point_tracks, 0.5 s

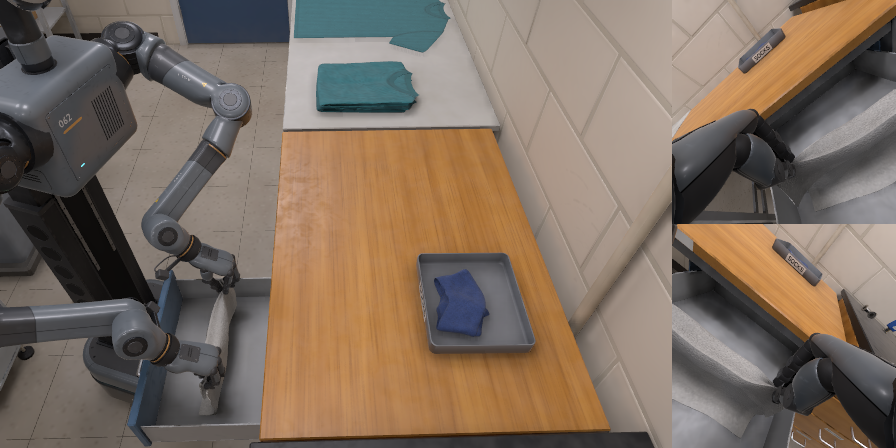R -281 328 1088, -1 68 73, 100 -1 2, 2, tips 16 32 124, 24 50 125, 6 50 125, -13 47 121. L -282 160 1241, 0 68 74, -100 3 -2, 1, tips 17 -34 124, 24 -51 125, 6 -53 126, -13 -48 121. Base. Camera 1855, 0 -68 -74
0: (197.2, 344.7, 1.000)
1: (202.9, 371.8, 1.088)
2: (212.8, 371.7, 1.089)
3: (0.016, 0.032, 0.124)
4: (0.024, 0.050, 0.125)
5: (0.006, 0.050, 0.125)
6: (-0.013, 0.047, 0.121)
10: (214.0, 256.6, 1.153)
11: (218.6, 286.7, 1.241)
12: (227.1, 286.4, 1.241)
13: (0.017, -0.034, 0.124)
14: (0.024, -0.051, 0.125)
15: (0.006, -0.053, 0.126)
16: (-0.013, -0.048, 0.121)
base: (0.000, 0.000, 0.000)

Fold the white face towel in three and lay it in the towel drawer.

0: (225.3, 357.9, 1.046)
1: (229.1, 383.1, 1.133)
2: (237.8, 382.9, 1.134)
3: (0.022, 0.074, 0.103)
4: (0.022, 0.026, 0.113)
5: (0.006, 0.037, 0.118)
10: (238.2, 271.7, 1.199)
11: (241.3, 299.7, 1.287)
12: (248.9, 299.5, 1.287)
13: (0.022, -0.075, 0.103)
14: (0.022, -0.025, 0.112)
15: (0.006, -0.040, 0.118)
16: (-0.012, -0.048, 0.121)
